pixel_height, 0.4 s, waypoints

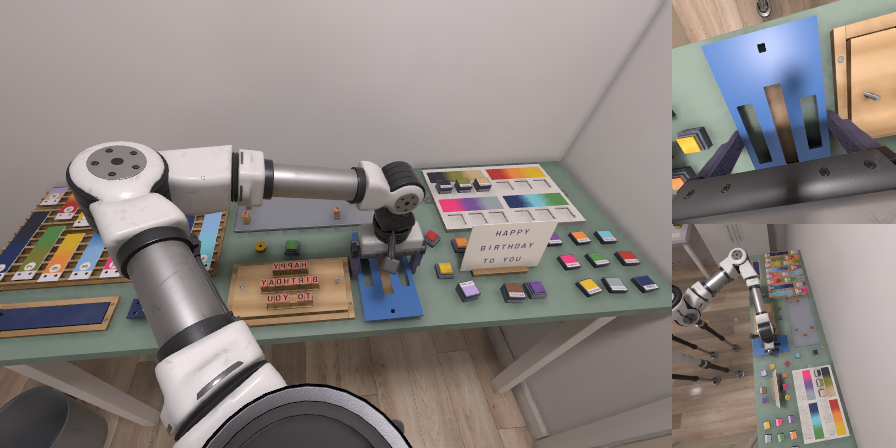R 100 550 369, 1 100 0, -100 0 -8, 110. Base. Head -13 48. Camera 570, 0 74 67, 100 0 0

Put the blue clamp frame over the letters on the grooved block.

R383267026500500500490 B499500500
